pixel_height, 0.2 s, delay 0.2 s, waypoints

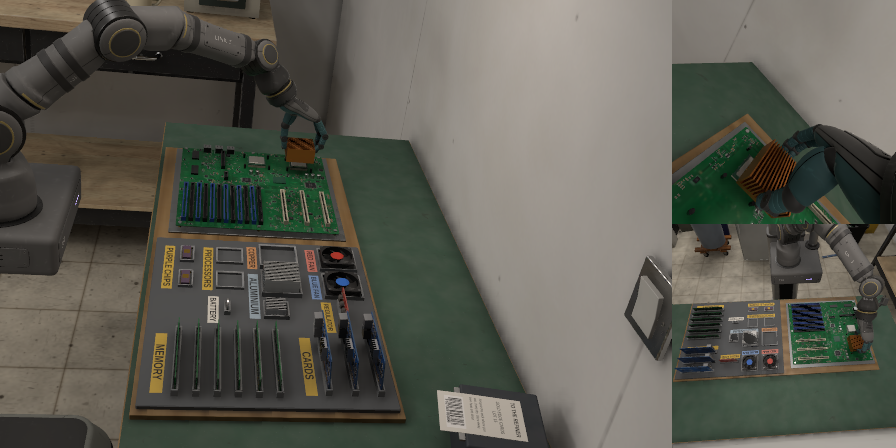R 22 719 1574, 0 100 0, 99 0 12, 52, tips 13 6 105, 20 71 105, 6 71 105. Base. Camera 798, 7 49 87, 99 -13 0

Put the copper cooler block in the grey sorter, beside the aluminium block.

R298155080500500500485t501524496i499487499m500487497 B500500500
